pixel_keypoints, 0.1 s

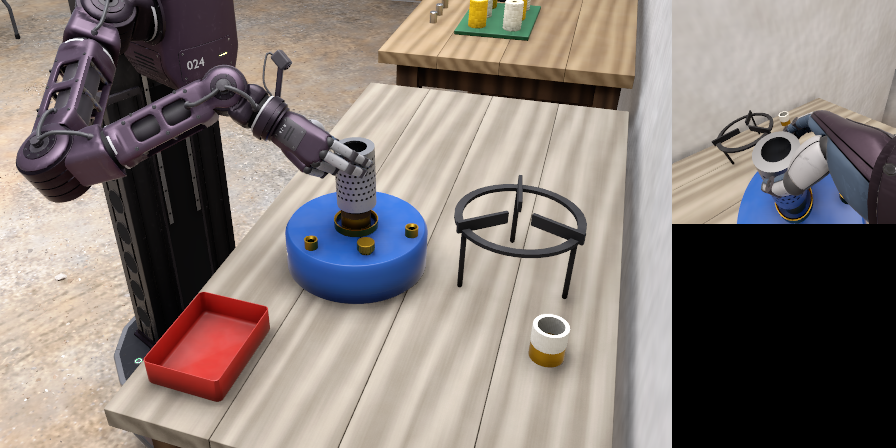R 24 -97 1019, 74 29 60, 42 50 -76, 53, tips 12 6 105, 20 72 105, 6 73 105, -8 34 50, -18 33 46. Base. Camera 1474, -3 -83 -55

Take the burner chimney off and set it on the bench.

R449318480506356477524380487t502523497i499489499m500488498r500500498l500500498 B500500500
